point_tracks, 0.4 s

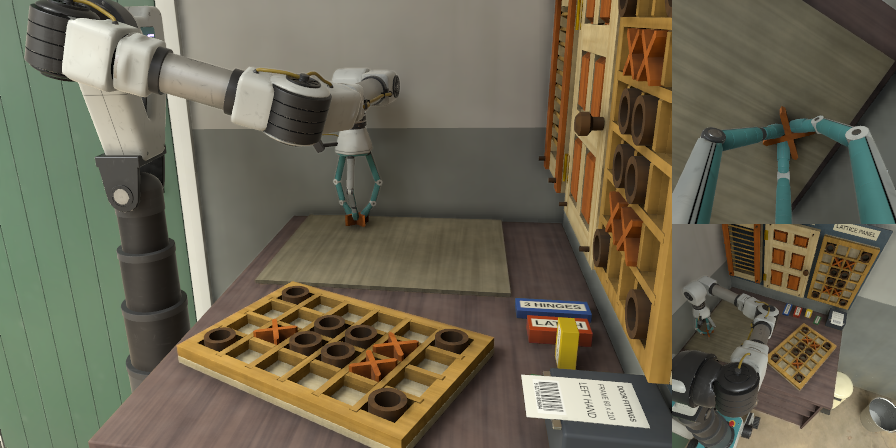R 47 -21 1371, 5 95 32, 24 -32 92, 8, tips 0 -5 198, 12 6 199, -12 6 199. Base. Camera 458, -4 -95 -32
0: (353.5, 163.0, 1.333)
1: (354.2, 215.6, 1.358)
2: (356.7, 211.9, 1.384)
3: (0.000, -0.005, 0.198)
4: (0.012, 0.006, 0.199)
5: (-0.012, 0.006, 0.199)
base: (0.000, 0.000, 0.000)

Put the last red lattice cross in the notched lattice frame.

0: (350.7, 137.1, 1.288)
1: (352.0, 191.5, 1.317)
2: (353.4, 189.0, 1.336)
3: (0.000, 0.003, 0.196)
4: (0.000, 0.001, 0.195)
5: (0.001, 0.000, 0.194)
